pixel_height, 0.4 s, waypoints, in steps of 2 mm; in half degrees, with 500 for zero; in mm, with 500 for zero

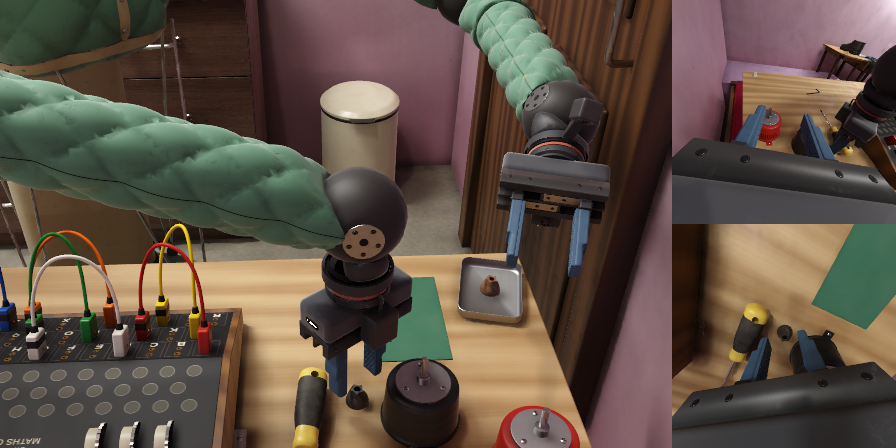R 18 595 541, 0 100 0, 78 1 63, 38. L 207 462 573, -26 26 -93, -96 0 27, 50. Camera 1399, 0 59 81, 100 1 0

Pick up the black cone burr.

R356388390500515499497 L543256469
